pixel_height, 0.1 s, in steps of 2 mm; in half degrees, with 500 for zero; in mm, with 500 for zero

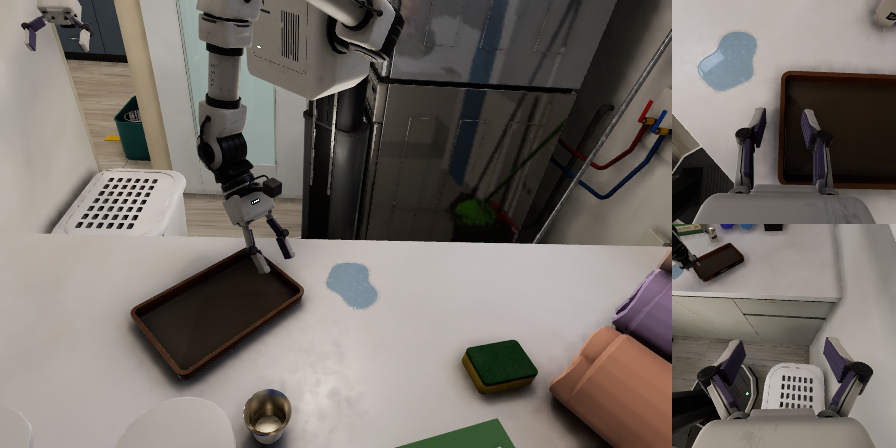R -599 293 946, 15 60 -79, -98 2 -18, 96. L -72 515 544, 47 76 -44, -69 0 -73, 46. Camera 1475, 5 62 79, 100 -8 0

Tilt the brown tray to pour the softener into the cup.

R056047591500500500500 L275264472500500500500
